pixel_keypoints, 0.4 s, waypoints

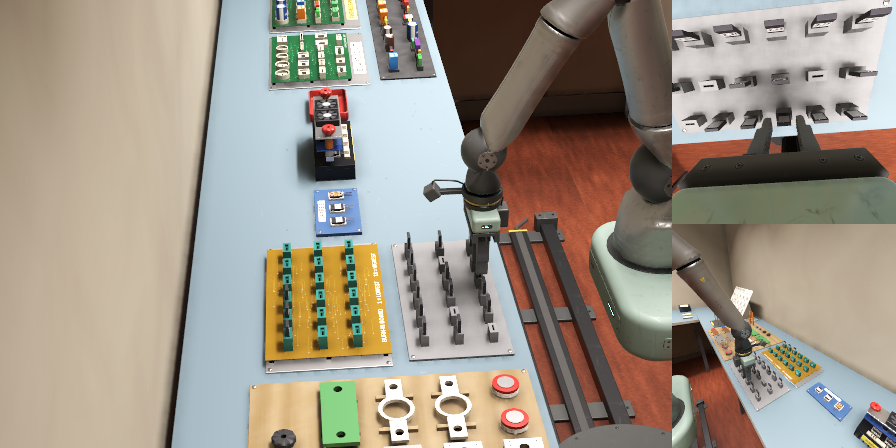R 256 65 1993, 4 84 53, -5 -53 85, 34. Base. Camera 1984, -4 -85 -53

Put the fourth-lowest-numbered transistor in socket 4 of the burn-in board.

R644473502644571502639546502 B500500500
